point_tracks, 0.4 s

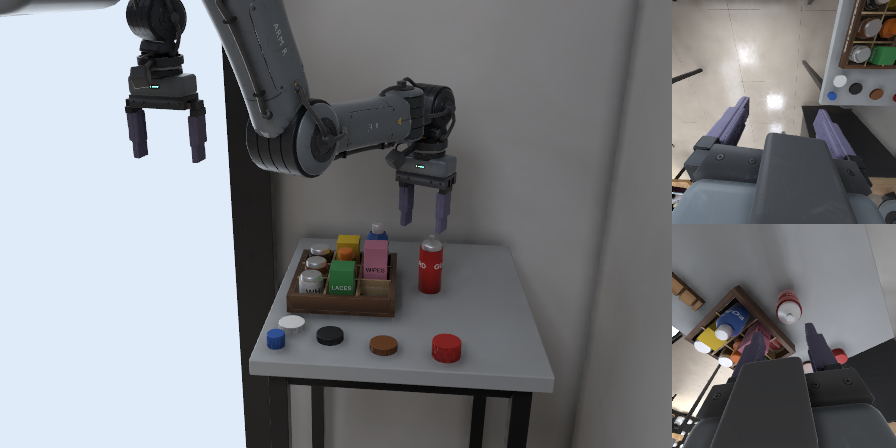R 157 -5 1188, 0 94 35, 84 19 -51, 58. L -269 -117 1066, 0 94 35, 96 10 -26, 94. Base. Camera 555, 0 -94 -35
0: (425.9, 155.3, 1.146)
1: (403.1, 216.1, 1.208)
2: (442.6, 224.5, 1.168)
10: (161.1, 75.1, 1.024)
11: (200.2, 153.0, 1.051)
12: (137.1, 148.1, 1.081)
base: (0.000, 0.000, 0.000)

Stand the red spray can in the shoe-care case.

0: (434.9, 158.1, 1.155)
1: (412.9, 218.1, 1.219)
2: (451.2, 226.9, 1.175)
10: (161.0, 75.2, 1.023)
11: (200.0, 153.1, 1.051)
12: (136.8, 148.2, 1.081)
